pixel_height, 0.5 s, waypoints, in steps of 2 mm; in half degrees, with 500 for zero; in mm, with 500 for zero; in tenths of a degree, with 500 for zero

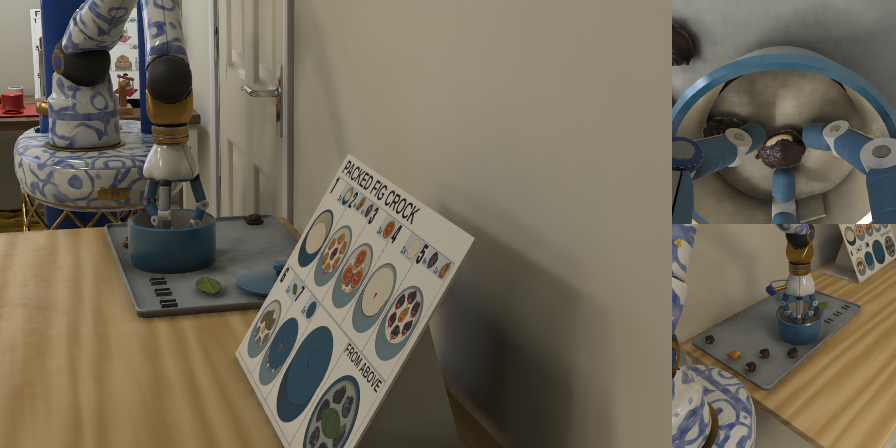R -264 483 1790, 0 100 1, 81 1 -58, 32, tips 0 -24 147, 21 12 147, -21 12 147. Base. Camera 1341, 0 25 97, 100 -1 0

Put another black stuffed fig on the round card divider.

R171215442500533500501t500501500i500500500m500500500 B500500500
